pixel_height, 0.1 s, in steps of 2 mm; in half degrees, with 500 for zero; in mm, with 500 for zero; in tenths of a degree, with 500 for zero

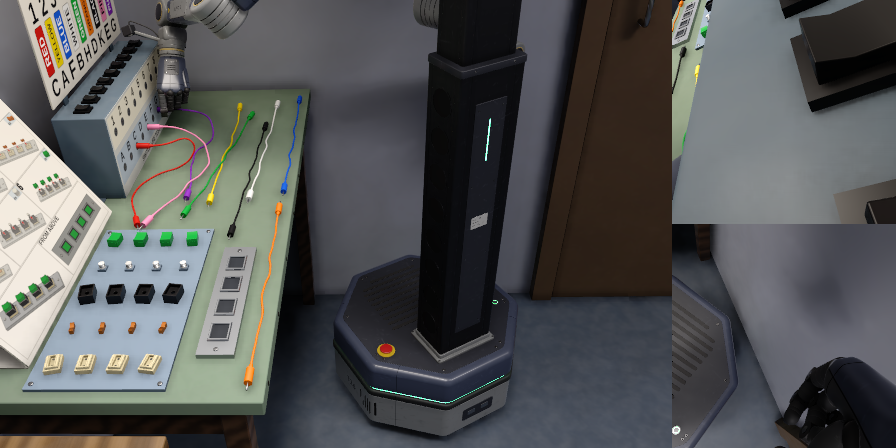R 385 837 1532, 24 86 -44, -41 50 76, 9, tips 18 30 107, 18 65 108, 6 43 74, -10 40 66, -21 39 60. L -452 702 1473, -23 97 9, -20 -14 97, 2, tips 13 -35 105, 18 -60 108, 6 -45 63, -10 -43 56, -22 -42 51. Base. Camera 1531, -2 58 81, 100 4 0

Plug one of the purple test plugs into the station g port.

R493137347500500500501t500499500i500500500m500500500r500500500l500500500 L168106422500506499508t501506500i499494499m500501504r500501503l501501502
